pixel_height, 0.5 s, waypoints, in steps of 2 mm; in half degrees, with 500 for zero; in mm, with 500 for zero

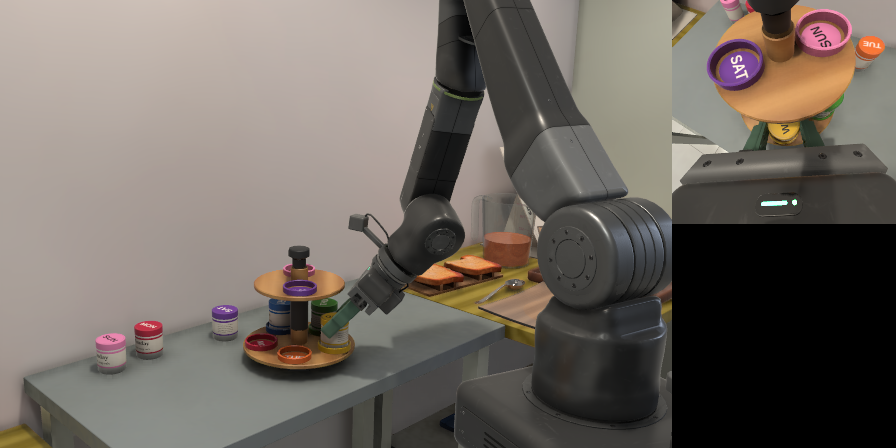R 3 447 1134, -65 74 16, 25 1 97, 41. Camera 1309, 0 24 97, 100 -1 0

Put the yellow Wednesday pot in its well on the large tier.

R335315431500457500497
